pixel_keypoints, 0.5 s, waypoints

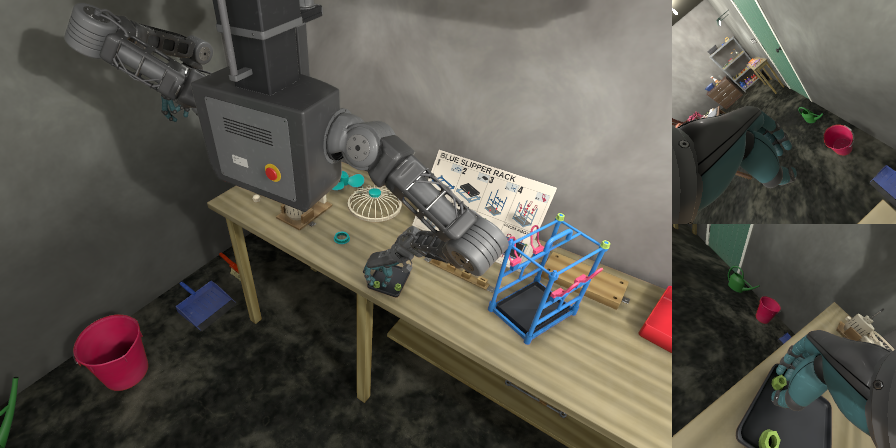R 138 190 1435, 3 77 63, -93 -21 30, 24, tips 15 27 124, 24 66 125, 6 66 125, -10 41 66. L -525 -364 1466, 2 78 63, 77 -41 48, 26, tips 15 -26 124, 24 -68 126, 6 -67 125, -10 -40 66. Base. Camera 1078, -3 -78 -63

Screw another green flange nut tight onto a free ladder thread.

R542545501546587502536583499t500506500i500494500m500495500r500500501 L334285500351333502336341498t500501500i500499500m500499500r500500500 B500500500
